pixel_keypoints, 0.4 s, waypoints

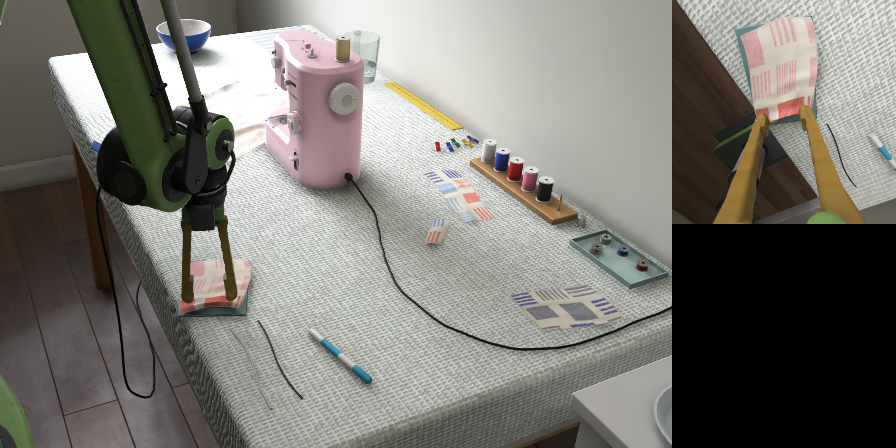R -193 101 1201, -3 85 53, 99 -5 12, 48. Camera 753, 2 -85 -52

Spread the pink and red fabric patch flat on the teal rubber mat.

R369510507350612506399607507
